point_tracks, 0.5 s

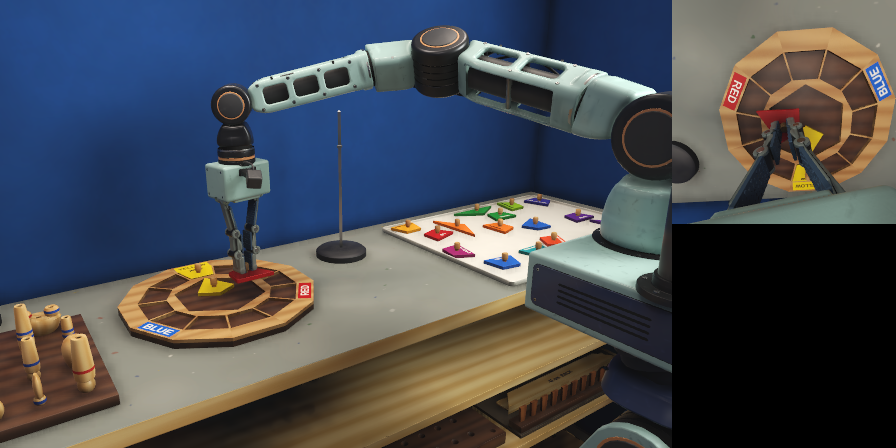R -167 66 1038, 2 96 29, -72 22 -65, 12. Base. Camera 448, -2 -95 -30
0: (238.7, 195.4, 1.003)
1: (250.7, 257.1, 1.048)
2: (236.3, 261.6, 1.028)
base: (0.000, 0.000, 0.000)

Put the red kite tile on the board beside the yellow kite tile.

0: (229.9, 208.7, 1.004)
1: (238.8, 270.5, 1.047)
2: (229.7, 273.5, 1.033)
